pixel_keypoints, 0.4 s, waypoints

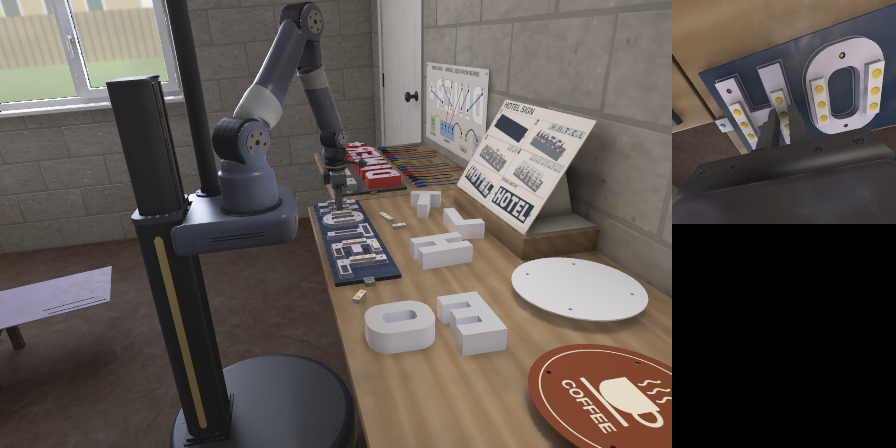R 9 -63 1472, 7 92 38, 14 37 -92, 15. Base. Camera 540, -7 -92 -38

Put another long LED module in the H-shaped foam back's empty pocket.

R499417500501467503503474497
